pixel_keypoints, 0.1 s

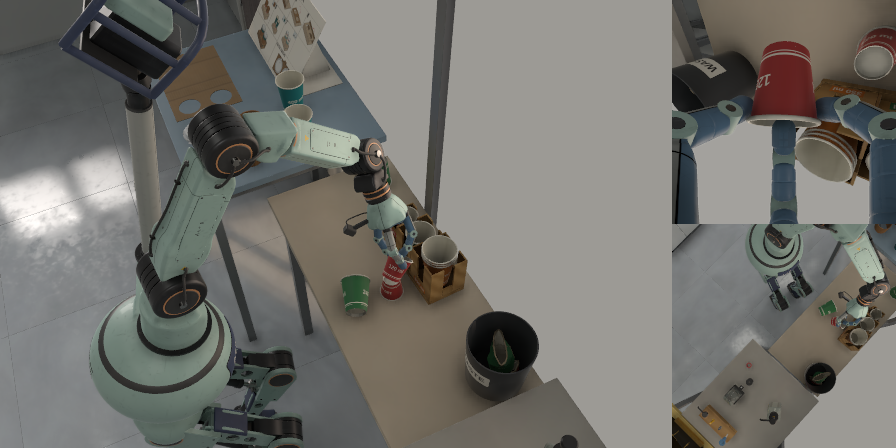R 153 70 1540, 40 85 36, 22 -46 86, 34, tips 0 -35 147, 29 18 146, 5 -3 135. Base. Camera 1437, -6 -63 -77

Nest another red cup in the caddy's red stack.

R545454518566526523572511511t500505499i495493498m500501500 B500500500
